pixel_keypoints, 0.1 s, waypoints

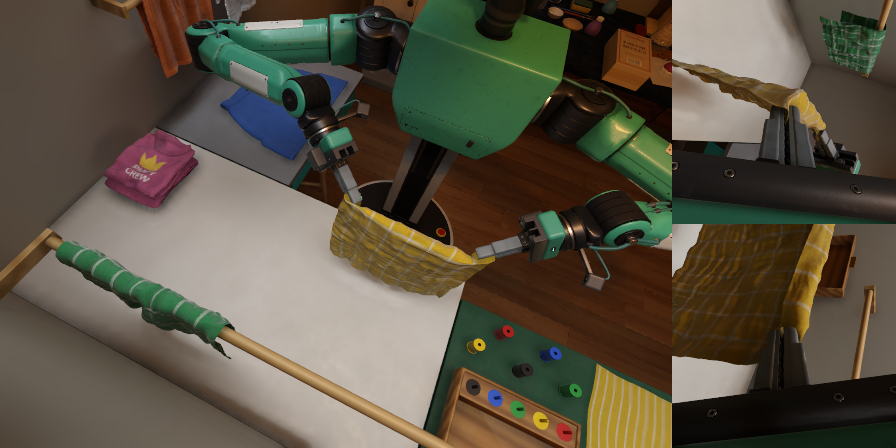R 34 -51 660, 43 90 9, 34 -7 -94, 2. L 268 53 625, -91 30 29, -40 -39 -83, 2. Base. Camera 1664, 9 -49 -87

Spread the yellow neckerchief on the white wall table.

R490373501513460504520457496 L717515499645539496646546503 B500500500
